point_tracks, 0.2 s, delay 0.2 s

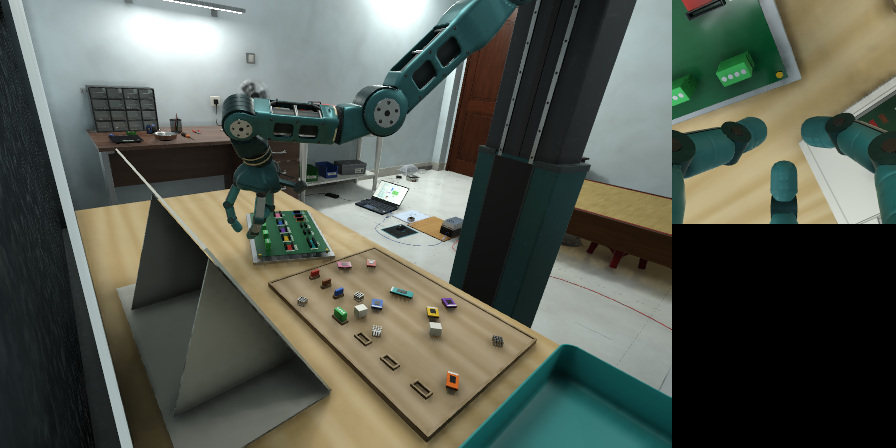R -191 9 755, -25 91 33, -54 15 -83, 27, tips 0 -22 152, 19 11 152, -19 11 153. Base. Camera 400, 7 -92 -39
0: (257.5, 174.5, 0.715)
1: (255.7, 225.3, 0.774)
2: (239.7, 228.8, 0.735)
3: (0.000, -0.022, 0.152)
4: (0.019, 0.011, 0.152)
5: (-0.019, 0.011, 0.153)
base: (0.000, 0.000, 0.000)

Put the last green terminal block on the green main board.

0: (259.4, 192.2, 0.622)
1: (249.0, 253.1, 0.659)
2: (224.6, 246.1, 0.642)
4: (0.019, 0.011, 0.153)
